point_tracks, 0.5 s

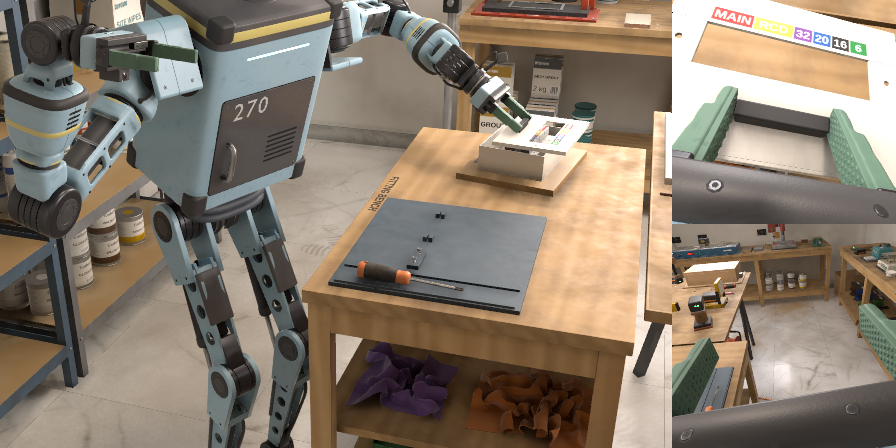R -247 -245 1336, 94 20 -28, -32 27 -91, 110. L 433 -239 2096, 73 67 -11, -46 38 -80, 69. Base. Camera 1678, -1 -90 -43
0: (99.9, 47.1, 1.369)
1: (190.1, 54.4, 1.395)
2: (147.3, 63.1, 1.277)
10: (481.6, 87.3, 2.109)
11: (514.3, 126.3, 2.060)
12: (525.7, 115.5, 2.132)
base: (0.000, 0.000, 0.000)

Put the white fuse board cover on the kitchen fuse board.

0: (99.8, 47.1, 1.370)
1: (190.0, 54.4, 1.395)
2: (147.2, 63.1, 1.277)
10: (470.3, 79.0, 2.209)
11: (501.5, 115.5, 2.162)
12: (512.0, 106.7, 2.226)
base: (0.000, 0.000, -0.001)
